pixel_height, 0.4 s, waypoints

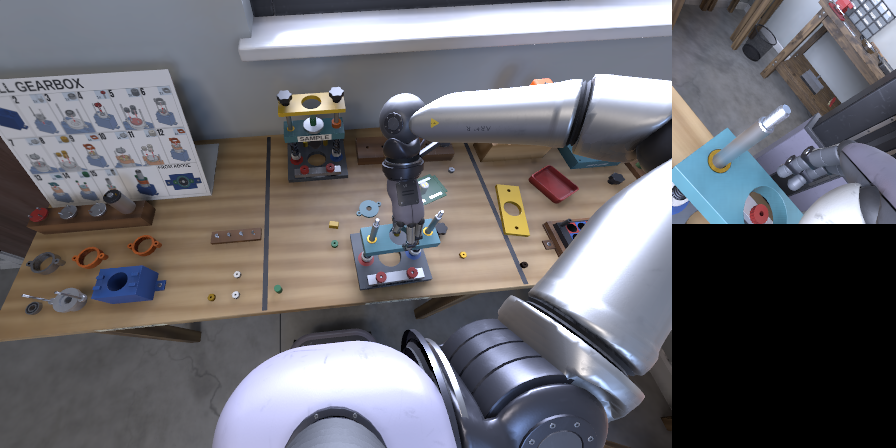R 132 459 234, 3 100 5, 15 5 -99, 72, tips 12 -3 105, 20 82 105, 5 82 106, -8 34 55. Base. Head -6 63. Camera 615, 0 89 46, 100 0 0

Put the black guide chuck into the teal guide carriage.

R409162166498447500501i500500500m500501500r500500500 B500500500 E500499
